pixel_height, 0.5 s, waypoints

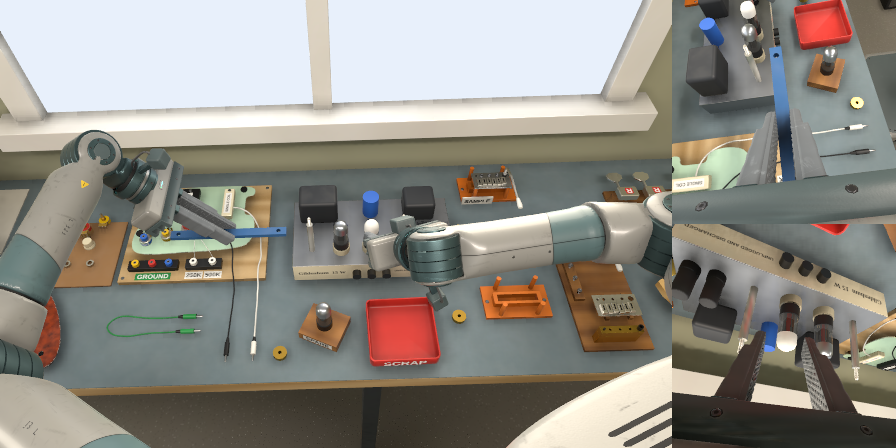R 67 799 592, -21 71 67, -96 0 -29, 43. L -217 765 579, 65 76 2, 3 0 -100, 15. Base. Camera 957, -2 79 61, 100 3 0

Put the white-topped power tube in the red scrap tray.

R370230115500500500500 L225231193500500500485 B500500500
